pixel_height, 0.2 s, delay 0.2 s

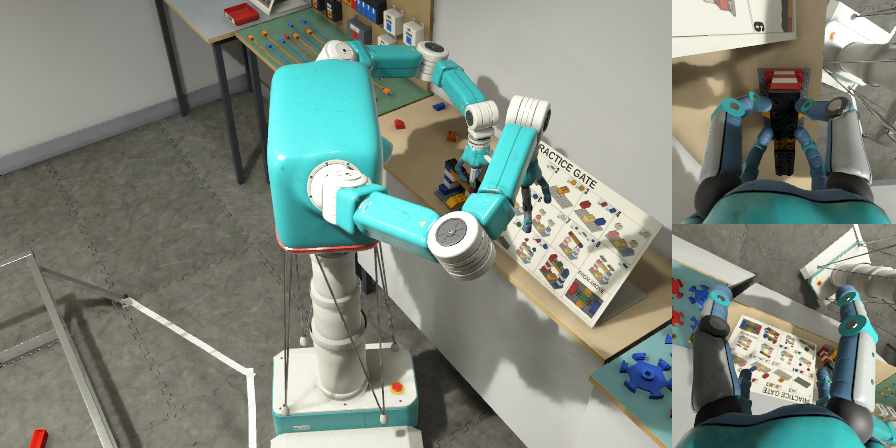R 314 966 1107, -1 100 0, -19 0 98, 126, tips 0 -73 123, 72 0 123, 0 72 123, -72 0 123. L 321 1255 1543, -1 100 -1, -35 -1 -94, 39, tips 0 25 122, 27 0 122, 0 -27 123, -27 0 122. Base. Camera 1375, -3 67 74, 100 5 0

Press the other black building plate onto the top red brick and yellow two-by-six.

R513203408t500500500i500500500r500500500 L473185103500500500485t500479489i468500482m500532481r532500482 B500500500
